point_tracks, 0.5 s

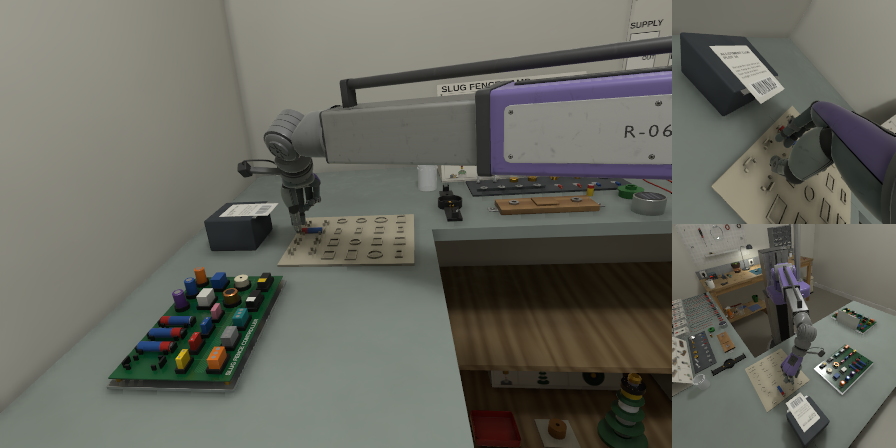R -80 -3 858, 10 92 38, -6 -37 93, 21, tips 15 30 122, 23 65 123, 6 66 123, -8 31 78, -18 32 70. Base. Camera 376, -10 -92 -38
0: (288.9, 166.2, 0.812)
1: (296.6, 225.4, 0.839)
2: (297.1, 218.2, 0.876)
3: (0.015, 0.030, 0.122)
4: (0.023, 0.065, 0.123)
5: (0.006, 0.066, 0.123)
6: (-0.008, 0.031, 0.078)
7: (-0.018, 0.032, 0.070)
base: (0.000, 0.000, 0.000)

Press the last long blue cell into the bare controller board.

0: (303.0, 159.1, 0.878)
1: (307.9, 214.4, 0.905)
2: (311.7, 207.9, 0.941)
5: (0.006, 0.065, 0.123)
6: (-0.009, 0.031, 0.078)
7: (-0.018, 0.032, 0.071)
